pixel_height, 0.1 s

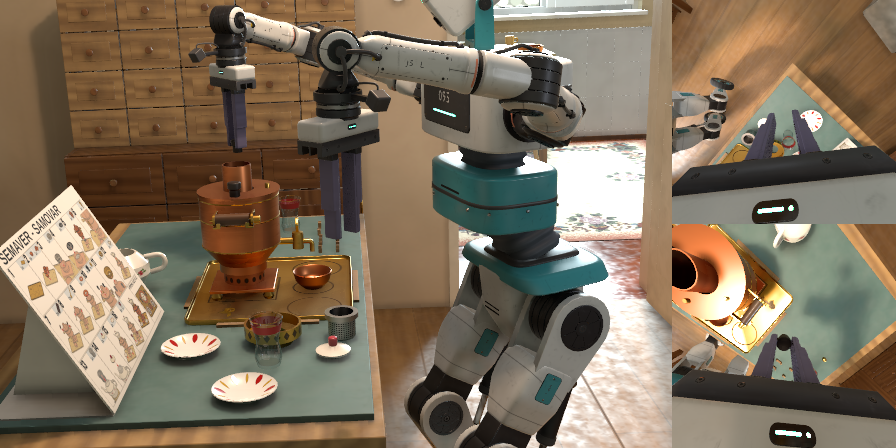R -232 387 2007, 0 100 0, -54 0 84, 25. L -7 390 1323, -1 100 0, -65 -1 -76, 31. Base. Camera 675, -1 28 96, 100 4 0

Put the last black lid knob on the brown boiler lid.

R236140288500500500491 L341226286500500500500 B500500552
